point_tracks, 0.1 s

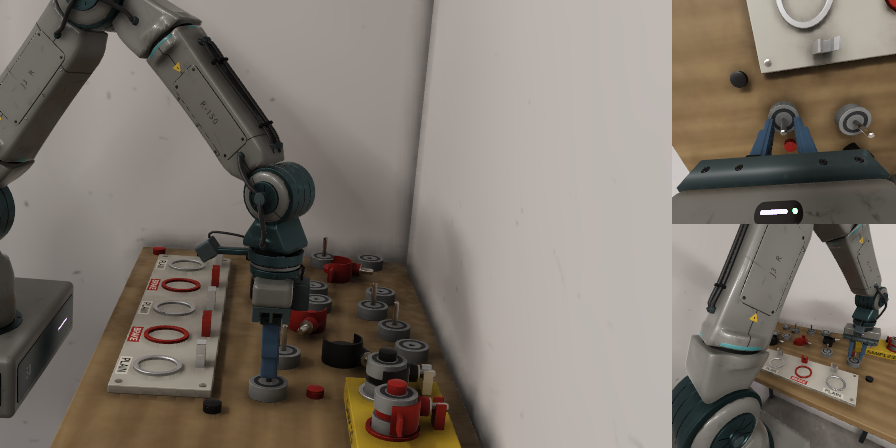R -85 178 1309, -7 97 24, -1 -24 97, 28. Camera 543, 8 -97 -24
0: (274.0, 272.2, 1.280)
1: (267.8, 368.9, 1.286)
2: (269.8, 354.8, 1.333)

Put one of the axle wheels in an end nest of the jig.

0: (274.0, 272.3, 1.280)
1: (268.4, 364.7, 1.300)
2: (269.3, 358.9, 1.319)
